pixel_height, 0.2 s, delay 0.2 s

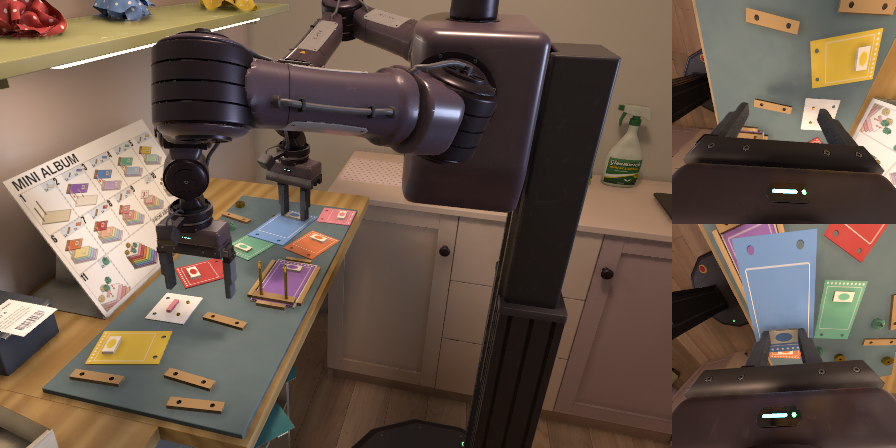R -81 488 1005, 0 100 0, -89 0 47, 39. L -225 502 740, 0 100 0, -97 0 22, 100. Base. Camera 615, 1 46 89, 100 -2 0

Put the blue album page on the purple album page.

R292223126500475500489 L134326081500496500500 B500500500
